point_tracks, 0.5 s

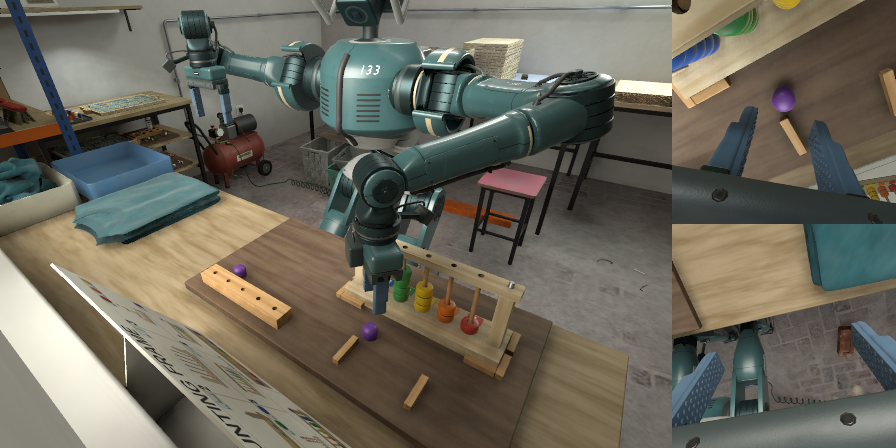R -323 -288 959, 3 85 52, -79 -30 53, 110. L 64 118 601, 3 85 53, 20 51 -83, 45. Base. Camera 530, -3 -85 -52
0: (202.8, 65.2, 0.897)
1: (228.2, 117.8, 0.925)
2: (198.3, 110.7, 0.994)
10: (375.4, 233.9, 0.538)
11: (379.4, 308.1, 0.574)
12: (367.9, 281.4, 0.629)
base: (0.000, 0.000, 0.000)

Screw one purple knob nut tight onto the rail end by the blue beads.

0: (202.8, 65.0, 0.896)
1: (228.3, 117.6, 0.925)
2: (198.3, 110.6, 0.994)
10: (371.4, 262.3, 0.563)
11: (376.4, 331.5, 0.600)
12: (363.8, 304.3, 0.654)
